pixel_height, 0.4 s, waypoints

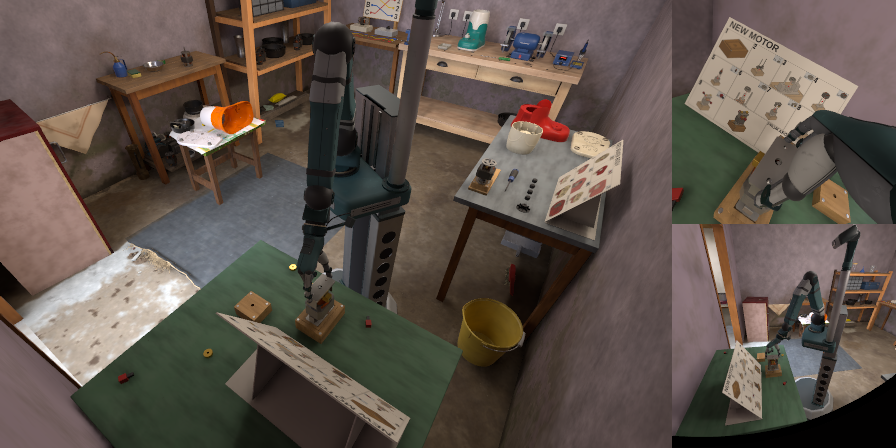R -28 720 560, 24 95 -18, -52 -3 -86, 55, tips 15 -1 125, 15 92 126, 6 46 63. Base. Camera 883, 1 67 75, 100 -2 0

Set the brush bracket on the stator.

R318287156500500500485t501514501i501487501m500500500 B500500500
